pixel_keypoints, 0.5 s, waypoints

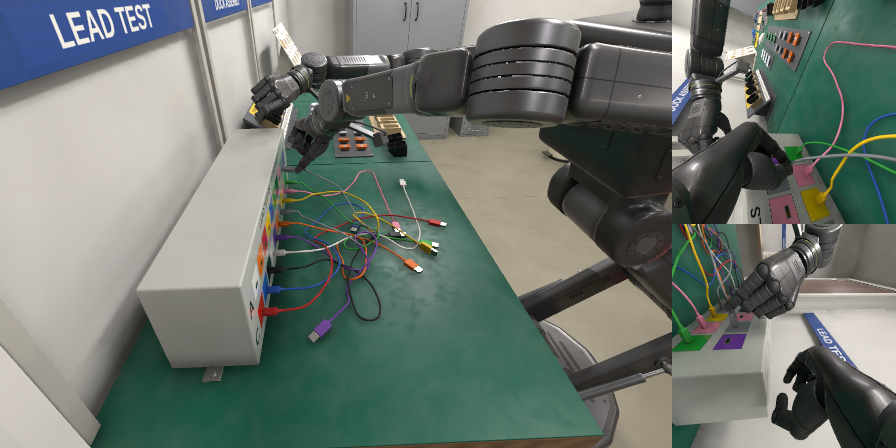R -190 -242 819, -78 62 4, 12 21 -97, 6, tips 17 31 106, 18 62 108, 6 43 74, -10 40 66, -21 39 59. L -82 -127 785, -54 71 46, 3 56 -83, 0, tips 15 -44 124, 17 -51 125, 6 -44 64, -10 -41 57, -21 -40 52. Base. Camera 431, -2 -83 -56

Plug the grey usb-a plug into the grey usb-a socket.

R458295499419345496418344505t500499500i500500500m500500500r500500500l500500500 L488347496459418492459410499t510450460i514552454m500499499r499499498l500499499 B500500500
